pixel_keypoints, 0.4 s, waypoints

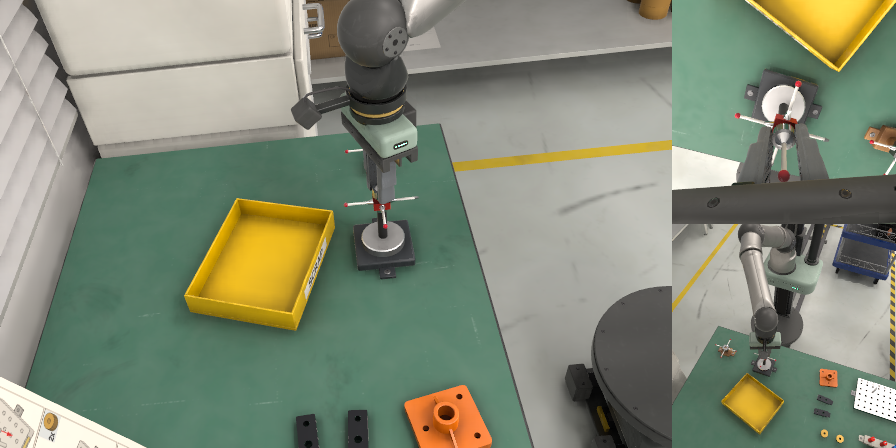R 58 -48 865, 8 71 70, -43 -61 66, 20. Camera 696, -8 -71 -70

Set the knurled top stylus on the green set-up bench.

R540320482547444491540431476
